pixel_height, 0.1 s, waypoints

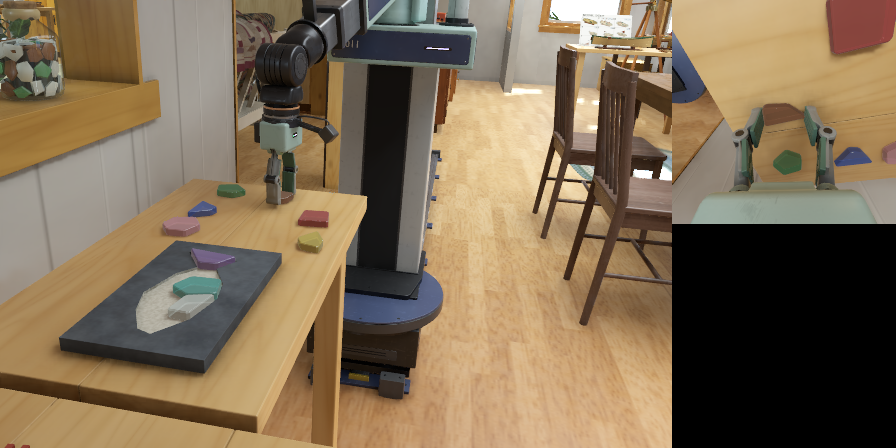R -87 339 1026, 1 100 0, -35 0 -93, 52. Camera 357, 1 36 93, 100 -4 0

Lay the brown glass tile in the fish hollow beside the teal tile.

R280187027500499500487
